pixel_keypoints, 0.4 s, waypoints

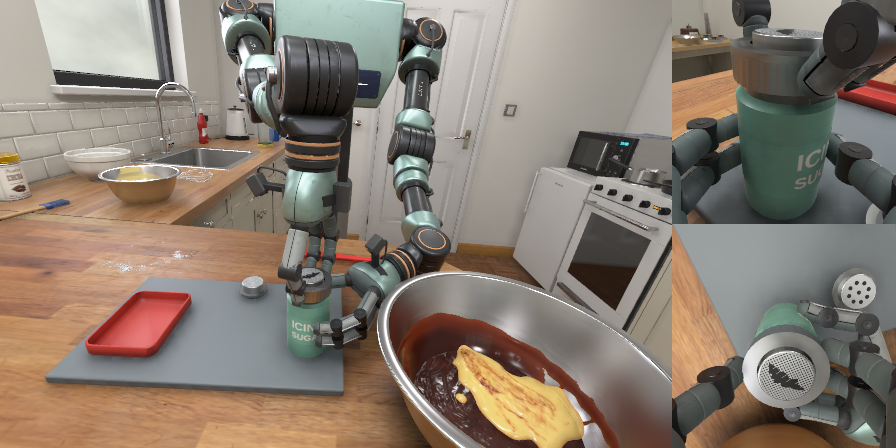R -35 72 391, -6 92 39, 30 -35 89, 49, tips 0 -33 145, 12 32 146, -12 33 146. L -34 128 421, -82 33 -48, -57 -35 74, 51, tips 0 34 145, 12 -34 146, -12 -34 146. Base. Camera 1249, 6 -92 -38

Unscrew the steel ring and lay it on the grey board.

R476440493472593508473559480t500533488i500474493m500473493 L539582501465620489486653514t500466487i500528492m500528492 B500500500
